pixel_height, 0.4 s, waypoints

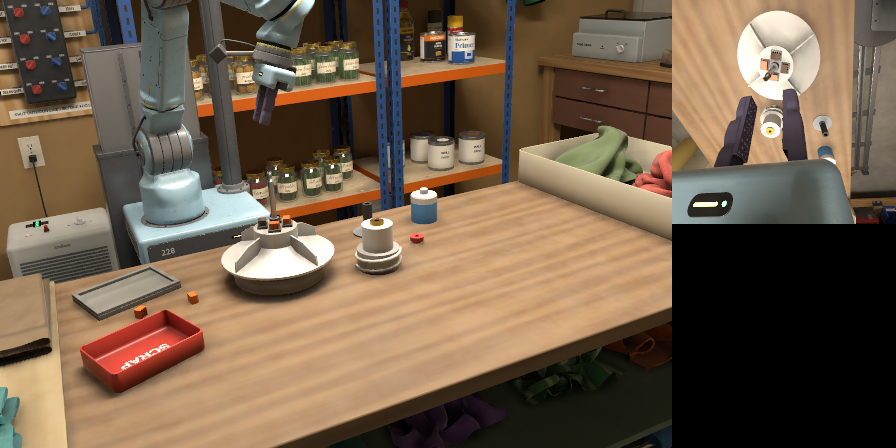R -149 222 1114, -31 94 -14, -40 0 92, 27. Base. Camera 521, -2 37 93, 100 6 0

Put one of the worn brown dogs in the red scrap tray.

R258152229500411500500 B500500500
